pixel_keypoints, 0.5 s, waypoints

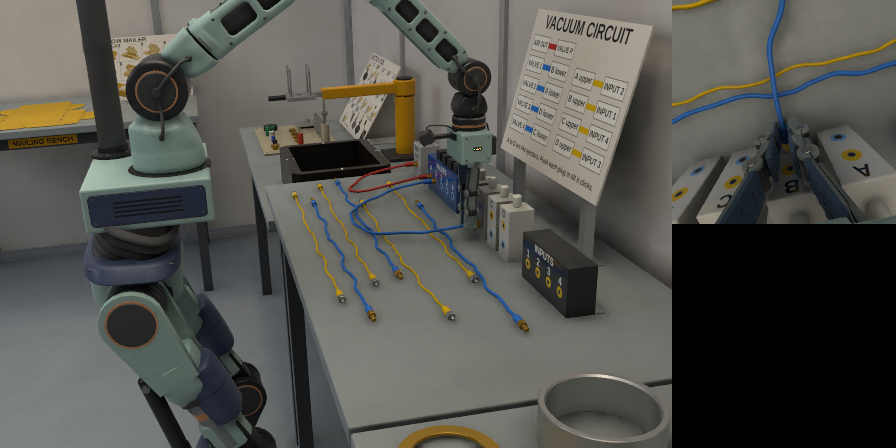R 263 -12 1523, 5 94 34, -18 -32 93, 10. Base. Camera 564, -5 -94 -34

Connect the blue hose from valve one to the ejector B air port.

R631402500633495495626484504 B500500500
